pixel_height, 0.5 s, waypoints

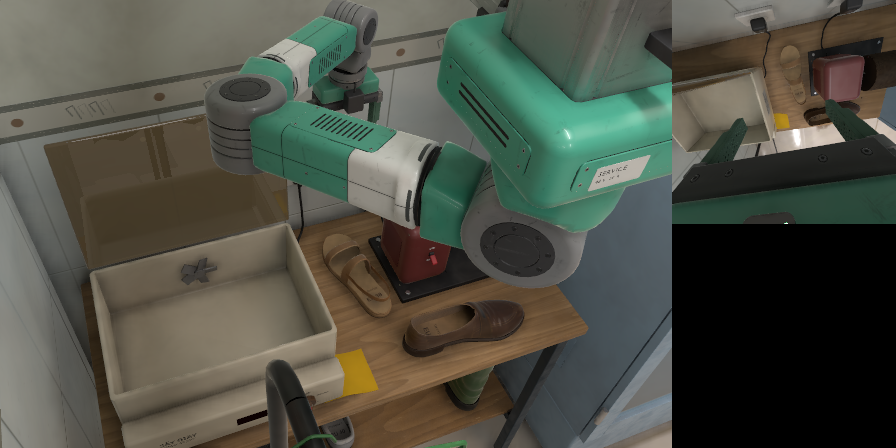R 46 779 952, 0 100 -1, 91 0 41, 110. Camera 1204, 3 74 68, 100 -4 0

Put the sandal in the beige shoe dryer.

R344211232501491500500
